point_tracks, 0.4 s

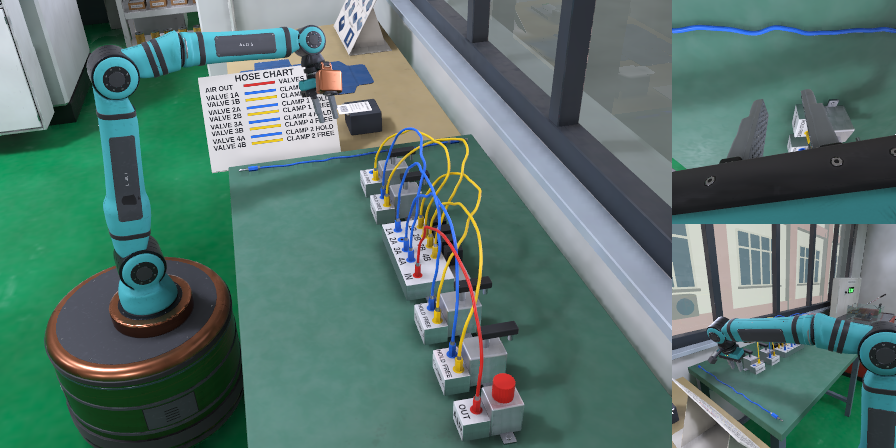R -23 -317 2022, 26 93 25, 89 -33 31, 35. Base. Camera 1001, -7 -83 -55
0: (316.6, 75.8, 1.992)
1: (318.9, 118.5, 2.013)
2: (335.5, 113.3, 2.030)
base: (0.000, 0.000, 0.000)

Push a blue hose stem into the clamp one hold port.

0: (358.5, 71.8, 1.985)
1: (356.4, 112.9, 2.039)
2: (374.5, 109.6, 2.034)
